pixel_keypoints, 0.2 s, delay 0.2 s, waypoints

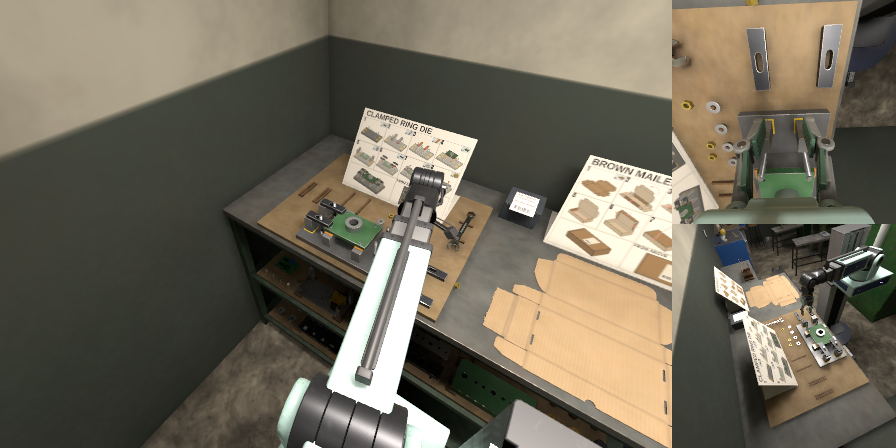R 211 69 903, 0 72 69, -57 57 -59, 47. Base. Camera 792, 0 -72 -70

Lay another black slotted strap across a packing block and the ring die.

R606511525601543522592565523
